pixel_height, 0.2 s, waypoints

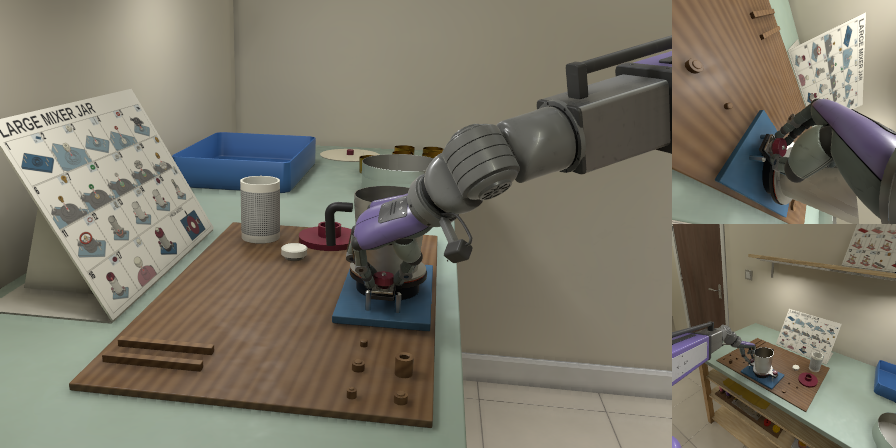R 70 331 836, 11 86 50, -98 0 21, 21, tips 14 29 122, 24 65 123, 7 65 123, -8 28 66, -17 31 57. Base. Camera 406, 1 30 95, 100 -2 0

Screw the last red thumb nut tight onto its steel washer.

R383275076500491500501t500500500i500500500m500500500r500500501l500500501 B500500500
